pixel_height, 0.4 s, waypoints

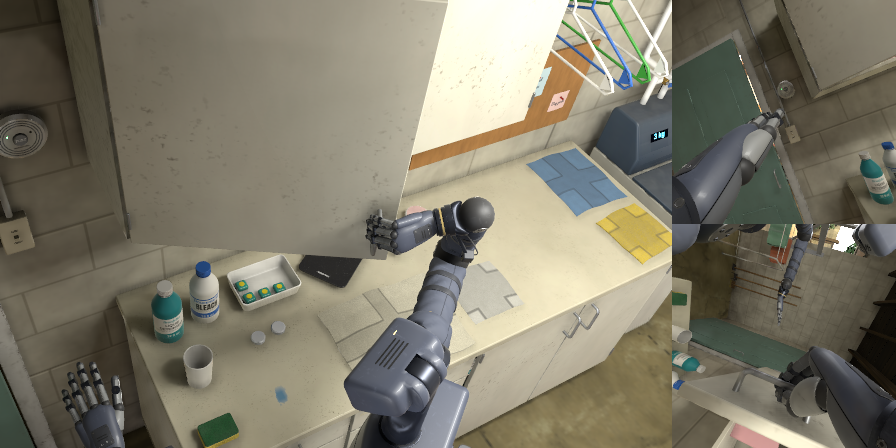R 199 1112 1029, -74 40 54, -59 0 -81, 0, tips 16 45 122, 21 55 126, 4 46 123, -12 47 122, -27 48 108. L -316 1349 717, -16 66 73, 48 70 -53, 30, tips 56 -104 74, 27 -144 97, 5 -153 102, -18 -145 97, -40 -122 85. Camera 1793, 8 73 68, 99 -11 0

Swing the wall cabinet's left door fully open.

R373242680500497500515t499488501i500510499m500514502r500514500l499515501 L110405445t500500500i500500500m500500500r500500500l500500500
